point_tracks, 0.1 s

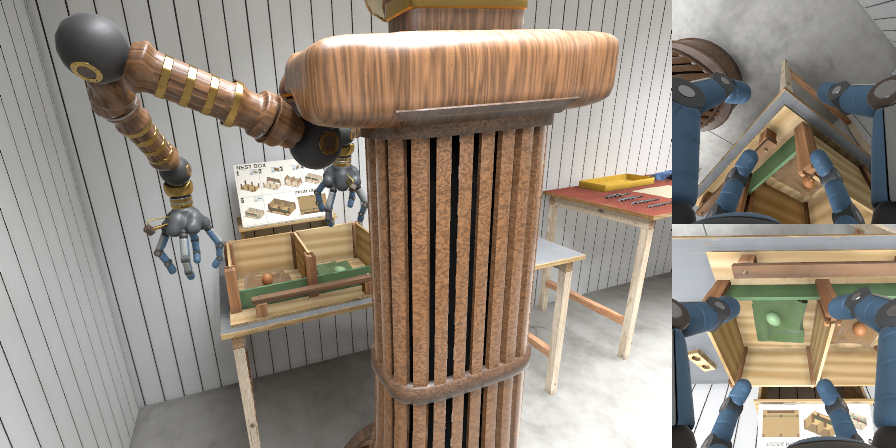R 17 -40 1278, -1 85 53, -88 -25 39, 125, tips 0 -73 179, 72 0 178, 0 72 178, -72 0 179. L -421 123 1101, 7 95 29, -98 12 -18, 99, tips 0 59 179, 59 0 179, 0 -59 179, -60 0 179. Base. Camera 683, -7 -95 -30
0: (340.6, 179.5, 1.215)
1: (359.2, 216.5, 1.249)
2: (321.7, 206.3, 1.306)
3: (0.000, -0.073, 0.179)
4: (0.072, 0.000, 0.178)
5: (0.000, 0.072, 0.178)
6: (-0.072, 0.000, 0.179)
10: (185.4, 225.9, 1.066)
11: (171.6, 267.3, 1.090)
12: (213.7, 261.6, 1.111)
13: (0.000, 0.059, 0.179)
14: (0.059, 0.000, 0.179)
15: (0.000, -0.059, 0.179)
16: (-0.060, 0.000, 0.179)
base: (0.000, 0.000, 0.000)

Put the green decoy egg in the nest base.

0: (343.0, 178.9, 1.178)
1: (361.7, 216.9, 1.216)
2: (323.0, 205.8, 1.271)
4: (0.073, 0.000, 0.178)
10: (185.5, 225.8, 1.066)
11: (171.7, 267.2, 1.090)
12: (213.8, 261.5, 1.112)
